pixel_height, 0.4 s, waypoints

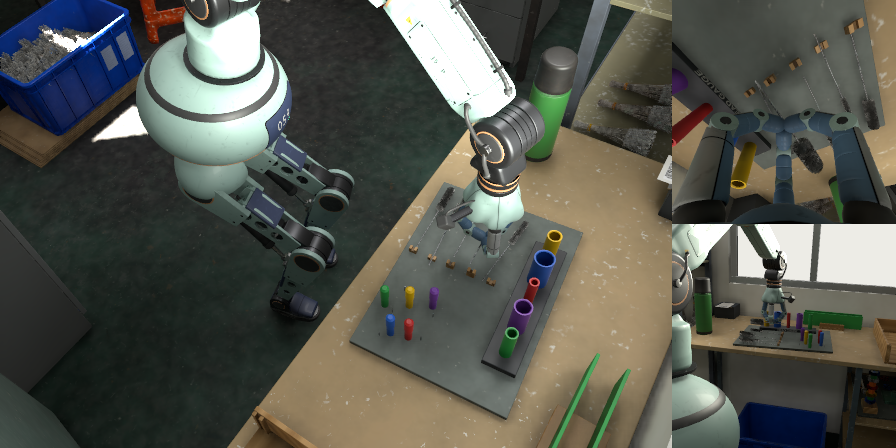R 187 841 573, 1 100 -1, 2 1 100, 0, tips 0 -8 132, 7 4 132, -7 4 132. Base. Camera 905, -6 80 59, 100 8 0

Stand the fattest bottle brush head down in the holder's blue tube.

R489234074513550485500t500503498i496498497m504498497 B500500500
